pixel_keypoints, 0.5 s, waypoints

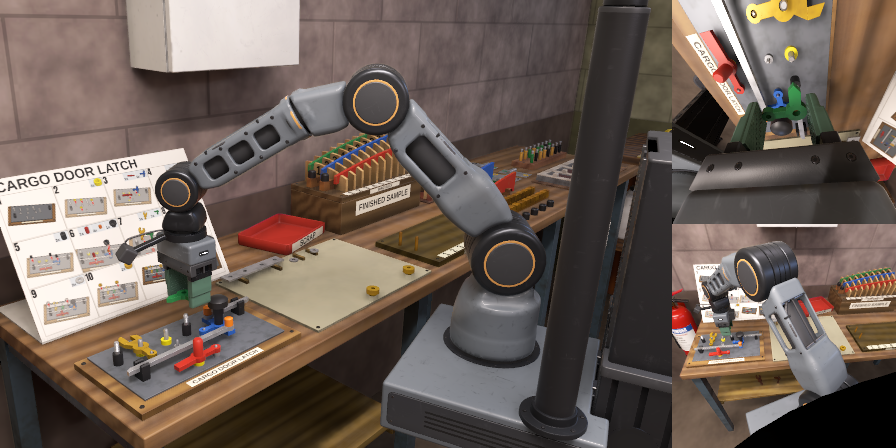R -252 117 1048, -3 94 33, -75 -24 62, 51. Base. Camera 562, 3 -94 -33

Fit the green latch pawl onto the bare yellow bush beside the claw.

R330543489345650492324632486 B500500500
